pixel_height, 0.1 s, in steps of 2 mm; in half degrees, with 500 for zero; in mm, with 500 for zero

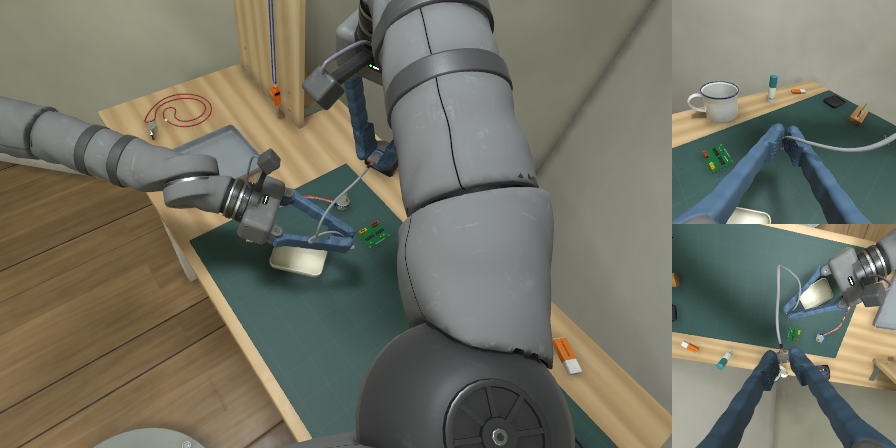R 79 377 380, 7 100 7, -83 2 56, 14. L 55 575 377, 94 30 -17, -17 -2 -99, 2. Camera 1496, 6 81 58, 100 -7 0

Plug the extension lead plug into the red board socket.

R375180542497474501496 L349232458499492508498
